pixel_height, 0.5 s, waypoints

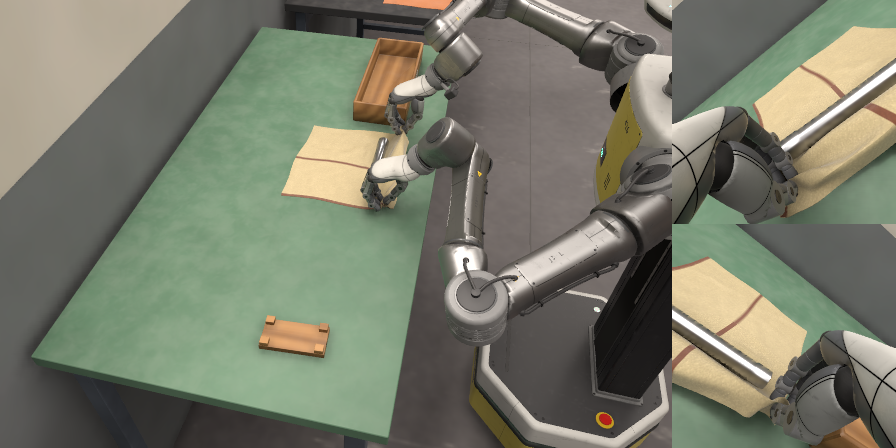R 167 846 1173, -1 100 0, -97 -1 25, 0, tips 18 47 132, 25 62 135, 6 61 134, -11 58 131. L 108 879 948, -5 100 2, 96 5 -26, 1, tips 18 -46 131, 25 -60 133, 7 -65 135, -11 -60 131. Base. Camera 894, 0 71 70, 100 0 0

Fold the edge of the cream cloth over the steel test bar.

R403128049500500500501t500510496i498491497m500499500r500501500 L381189046498500494499t500491497i499504498m499506498r500501500 B500500500
